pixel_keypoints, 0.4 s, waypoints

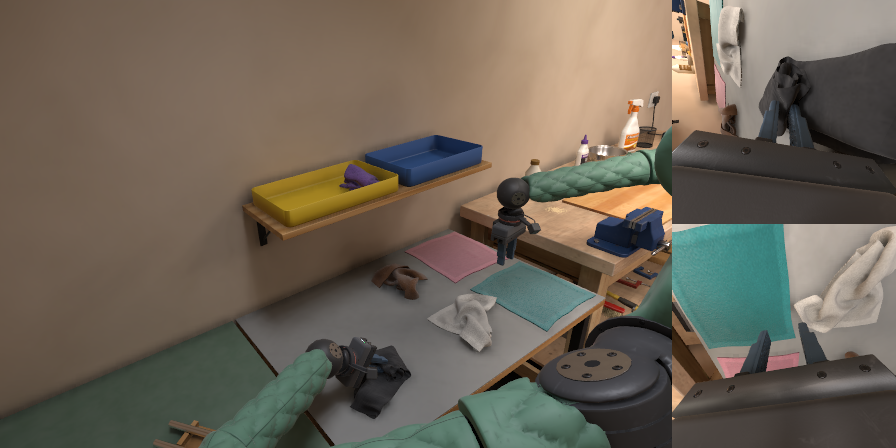R 509 101 1319, 6 90 43, -76 32 -56, 40. L 114 362 1132, 68 28 68, -41 91 5, 15. Camera 856, -6 -90 -43

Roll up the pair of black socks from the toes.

R672495500674542502661555498 L513700500540716500547694500
